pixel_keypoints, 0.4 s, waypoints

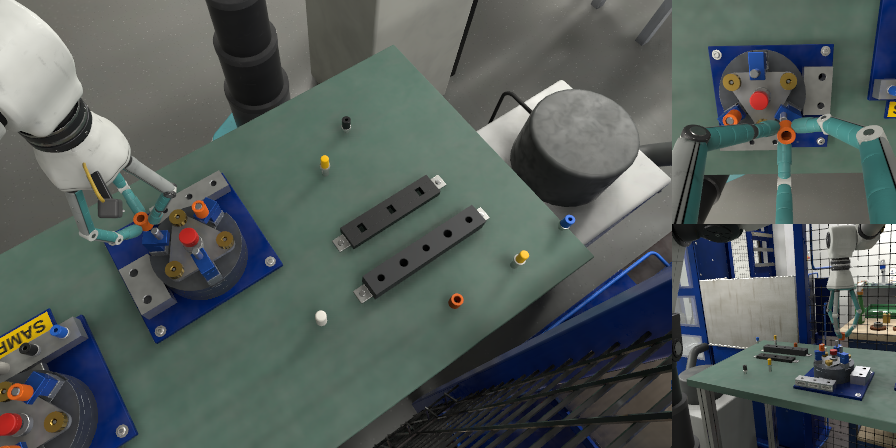R -253 -7 632, 1 40 91, -100 5 -2, 14, tips 0 -11 199, 13 8 199, -11 7 199. Base. Camera 742, -1 -41 -91

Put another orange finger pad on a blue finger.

R279436540324499533309500533t500508497i486493495m514494495 B500500500
